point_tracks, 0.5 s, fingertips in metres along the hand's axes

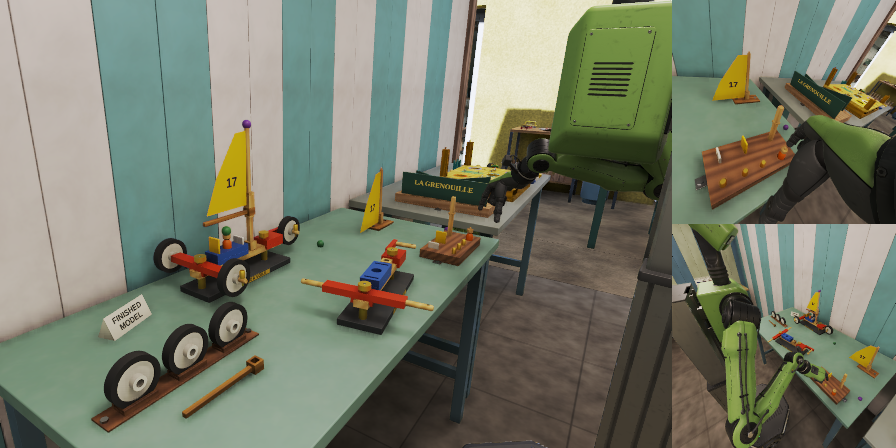R 440 -34 1273, -29 91 29, -9 -33 94, 69, tips 15 -11 123, 15 102 124, 6 44 75, -10 40 66. Base. Camera 493, 3 -95 -31
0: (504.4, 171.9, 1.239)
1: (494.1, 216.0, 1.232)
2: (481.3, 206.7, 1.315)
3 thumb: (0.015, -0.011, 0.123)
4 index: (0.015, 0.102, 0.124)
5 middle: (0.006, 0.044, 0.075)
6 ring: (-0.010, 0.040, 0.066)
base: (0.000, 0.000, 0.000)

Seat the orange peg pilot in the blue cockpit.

0: (485.0, 170.5, 1.313)
1: (479.8, 211.8, 1.325)
2: (473.5, 205.6, 1.383)
3 thumb: (0.015, 0.007, 0.124)
4 index: (0.015, 0.080, 0.125)
base: (0.000, 0.000, -0.001)
